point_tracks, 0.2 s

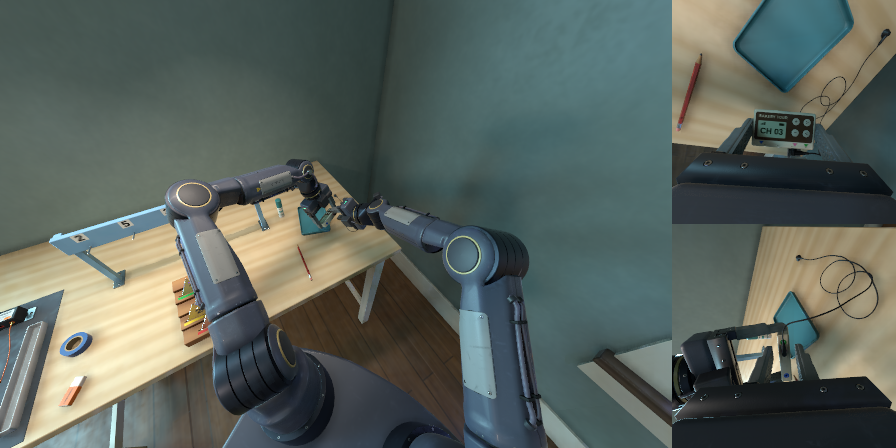R 4 -38 826, -57 -5 82, 60 66 46, 31. L -35 -30 849, 35 60 72, 56 -75 35, 85. Camera 717, 0 -68 -73
0: (357.4, 213.1, 0.728)
1: (332.0, 207.9, 0.815)
2: (340.3, 217.2, 0.838)
10: (312.5, 193.0, 0.763)
11: (333.7, 205.1, 0.867)
12: (317.7, 225.4, 0.831)

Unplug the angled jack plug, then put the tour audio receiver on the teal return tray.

0: (357.2, 213.1, 0.728)
1: (332.0, 207.9, 0.816)
2: (340.2, 217.2, 0.839)
10: (312.4, 193.0, 0.763)
11: (332.9, 205.9, 0.866)
12: (318.5, 224.4, 0.833)
